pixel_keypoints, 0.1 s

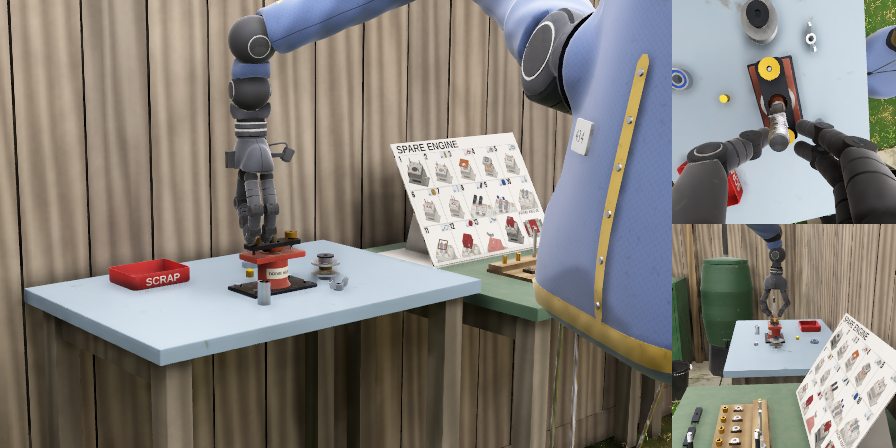R -155 14 2057, 2 99 14, 40 12 -91, 28, tips 0 -26 177, 15 24 178, -15 25 178. Base. Camera 1322, 1 -98 -19

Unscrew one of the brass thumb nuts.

R416415500413509499421512501t500503499i500498500m500498500 B500500500
